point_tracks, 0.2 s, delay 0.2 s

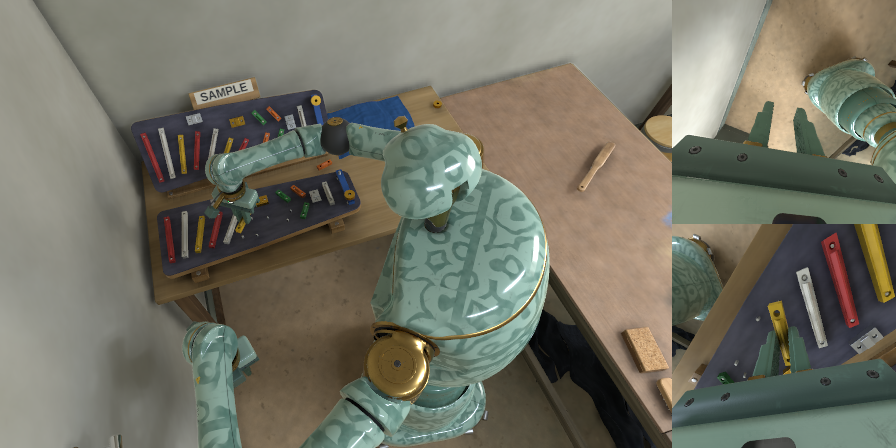R -261 -17 1226, 4 55 83, -95 -24 20, 13. L -208 325 932, 5 54 84, 83 -50 27, 27. Base. Camera 1120, -5 -54 -84
0: (232.7, 190.9, 1.126)
1: (248.0, 218.3, 1.223)
2: (237.4, 215.6, 1.229)
10: (223.0, 358.8, 0.832)
11: (247.7, 367.9, 0.939)
12: (228.2, 380.8, 0.926)
base: (0.000, 0.000, 0.000)

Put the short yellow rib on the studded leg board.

0: (235.6, 198.6, 1.155)
1: (248.5, 223.9, 1.254)
2: (242.1, 222.3, 1.258)
10: (223.0, 358.7, 0.832)
11: (247.7, 367.8, 0.939)
12: (228.2, 380.7, 0.926)
